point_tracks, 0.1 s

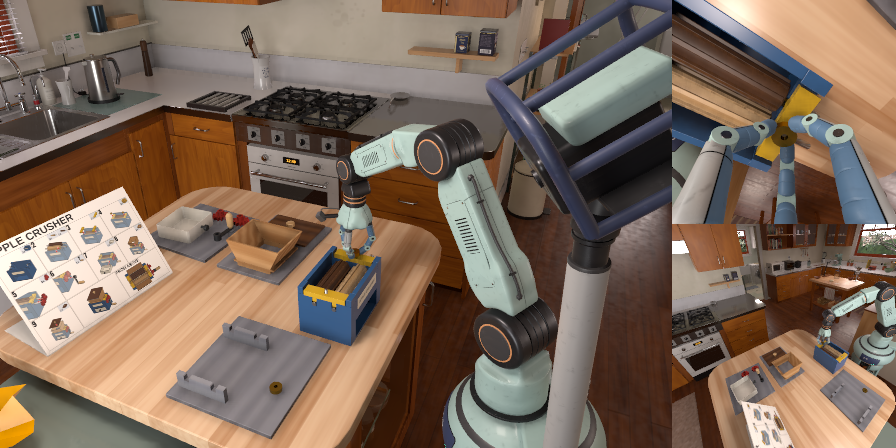R 50 74 1423, 1 86 51, 41 -46 78, 21, tips 0 -18 146, 17 4 145, -14 13 146. Base. Camera 1845, -1 -87 -50
0: (353.6, 211.8, 1.362)
1: (350.3, 253.7, 1.407)
2: (356.0, 246.2, 1.439)
3: (0.000, -0.018, 0.146)
4: (0.017, 0.004, 0.145)
5: (-0.014, 0.013, 0.146)
base: (0.000, 0.000, 0.000)

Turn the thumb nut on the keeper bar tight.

0: (354.0, 211.9, 1.361)
1: (351.9, 252.4, 1.412)
2: (355.2, 247.6, 1.433)
3: (0.001, 0.007, 0.132)
4: (-0.017, 0.003, 0.125)
5: (0.005, -0.018, 0.125)
